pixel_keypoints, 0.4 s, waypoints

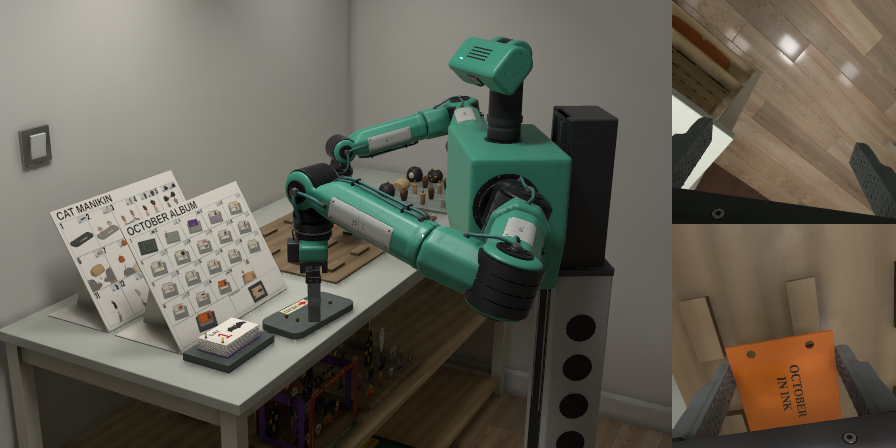R 11 -10 2515, -1 95 32, -86 -17 48, 79. L -38 135 1557, 0 95 32, 2 32 -95, 110. Base. Camera 876, 0 -95 -32

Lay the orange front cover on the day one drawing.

R491455443506524444477515444 L477517500 B500500500
